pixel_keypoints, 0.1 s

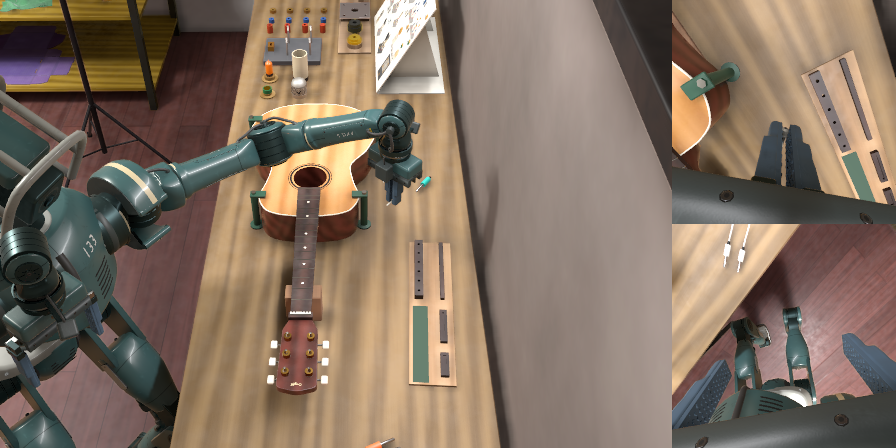R -408 193 1227, 2 72 69, -61 56 -56, 110. L 124 -58 1751, 2 71 70, 73 47 -50, 6. Base. Camera 2132, -2 -72 -69

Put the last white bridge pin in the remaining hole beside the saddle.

R209611500 L546374521547442520542434519
